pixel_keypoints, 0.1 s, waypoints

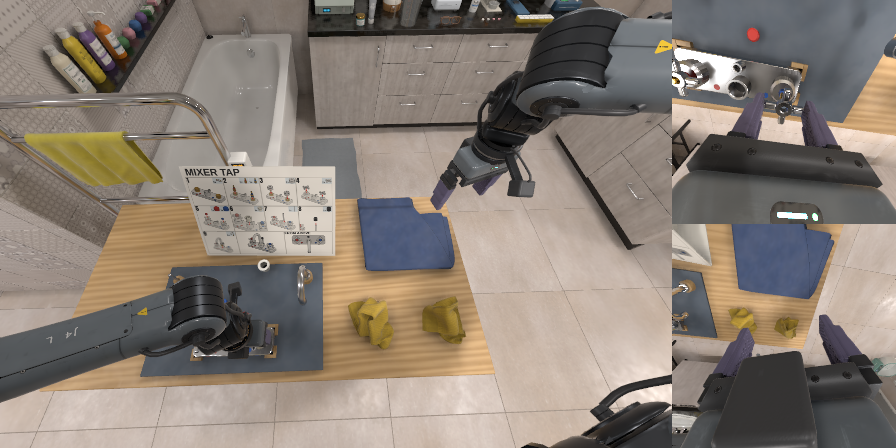R 256 -62 527, 0 49 87, 94 -31 17, 94. L -198 278 616, 0 48 87, 100 -2 1, 53. Base. Camera 1635, 0 -49 -87

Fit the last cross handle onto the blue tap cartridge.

R652391501597466501644443500 L400661510430668508404669508 B500500500
